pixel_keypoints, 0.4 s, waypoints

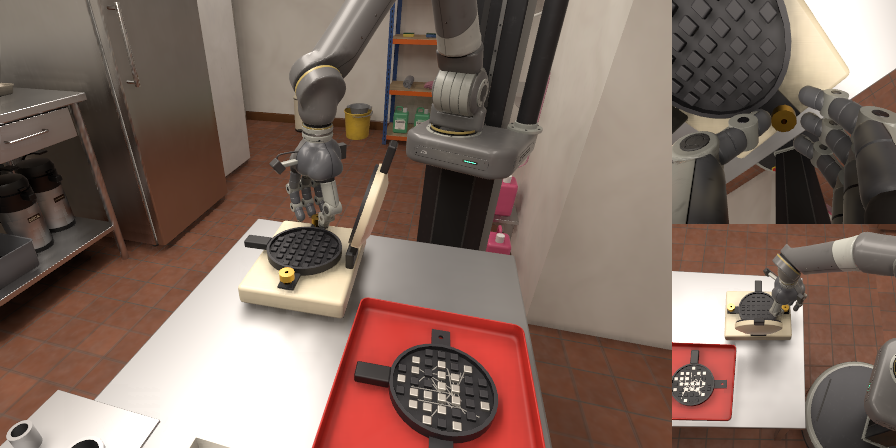R -40 -22 848, -2 83 55, -53 -48 70, 31, tips 0 -26 175, 30 23 177, 0 28 178, -30 23 177. Base. Camera 497, 0 -86 -51

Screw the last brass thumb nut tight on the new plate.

R482410500491493500472477499t500490502i500504501m500499500r500503501 B500500500
